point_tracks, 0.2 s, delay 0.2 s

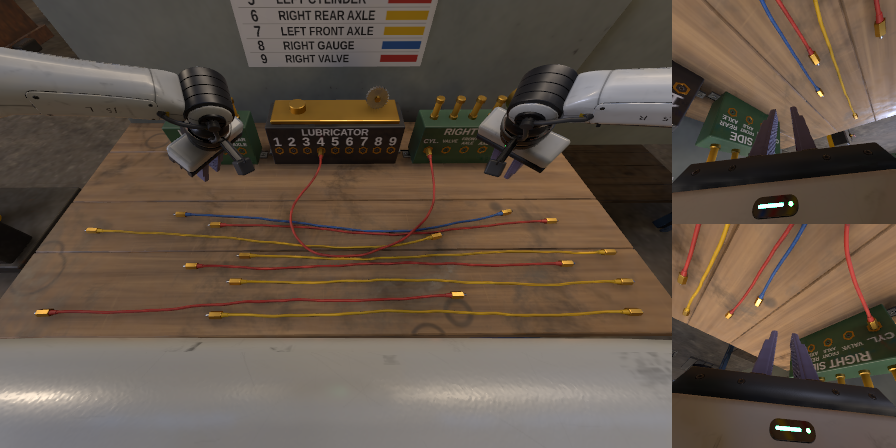R 388 -129 554, 43 16 89, -64 -64 42, 24. L -294 -124 553, -45 18 87, -53 74 -43, 24. Base. Head 0 57. Camera 519, 0 -54 -84
0: (514.6, 143.7, 0.447)
1: (511.2, 172.7, 0.545)
2: (493.3, 162.3, 0.564)
10: (207.3, 145.6, 0.448)
11: (200.5, 175.8, 0.544)
12: (214.9, 163.5, 0.562)
base: (0.000, 0.000, 0.000)
head: (0.002, 1.000)

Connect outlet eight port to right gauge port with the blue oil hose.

0: (525.0, 150.4, 0.445)
1: (525.2, 182.8, 0.534)
2: (509.3, 170.2, 0.555)
10: (180.8, 149.0, 0.448)
11: (172.8, 185.7, 0.530)
12: (184.5, 171.5, 0.553)
head: (0.001, 0.999)
